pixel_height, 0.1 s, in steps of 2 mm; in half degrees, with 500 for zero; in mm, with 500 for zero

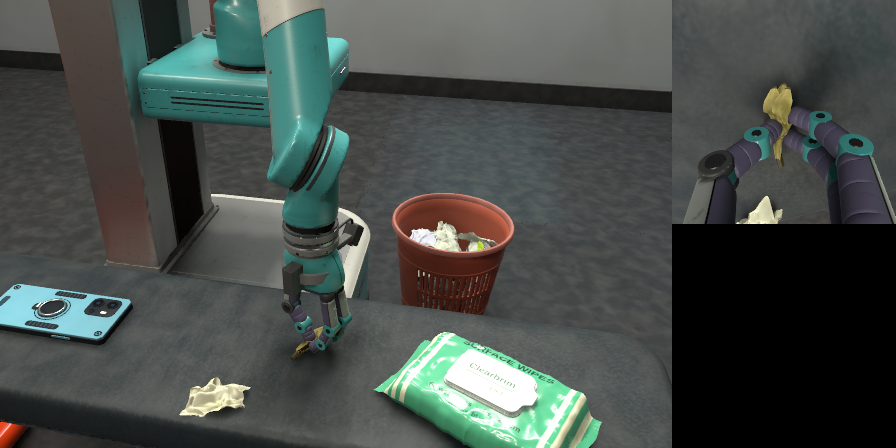R -24 468 539, 2 100 -1, 83 -2 -55, 2, tips 0 -9 124, 10 10 124, -10 6 124. Camera 876, 0 51 86, 100 0 0

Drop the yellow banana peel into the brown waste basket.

R313318216500500500498t500502499i500494499m500494499
